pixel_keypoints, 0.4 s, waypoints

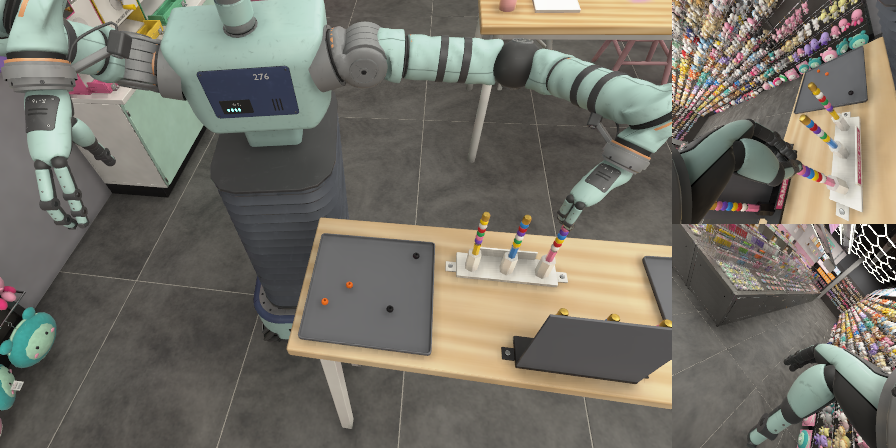R -291 -43 505, 9 62 78, -3 79 -62, 81, tips 13 -10 103, 18 89 104, 3 90 105. L 408 -9 731, 9 61 78, 77 -55 34, 2, tips 20 -33 104, 20 -48 105, 5 -48 105. Base. Camera 1592, -9 -62 -78

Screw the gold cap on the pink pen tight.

R193318501275400500243492500 L758416503730477513734504490t492511500i500493500m501492500 B500500500
